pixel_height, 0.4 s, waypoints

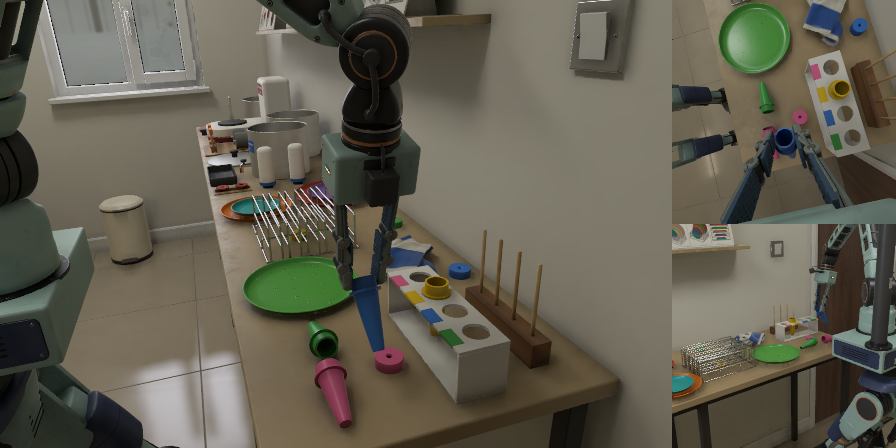R 20 288 565, -6 97 23, 96 0 28, 31. Base. Camera 466, -2 37 93, 100 5 0

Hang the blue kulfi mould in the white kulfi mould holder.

R435236208549500514469 B500500500
